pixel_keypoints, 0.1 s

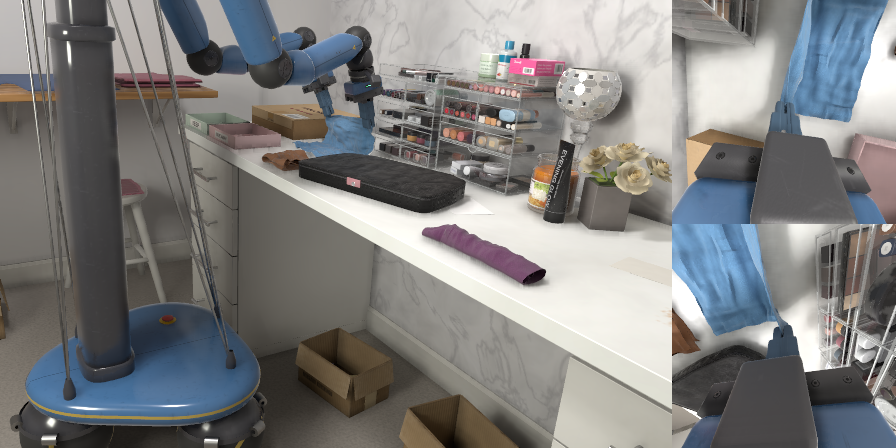R 90 -279 1655, 16 88 44, 84 -36 42, 2. L -23 -343 1825, 33 93 14, -84 36 -42, 2. Base. Camera 1126, 6 -94 -32

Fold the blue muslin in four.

R526285501527351500536347502 L478274501487333500495330502 B500500500
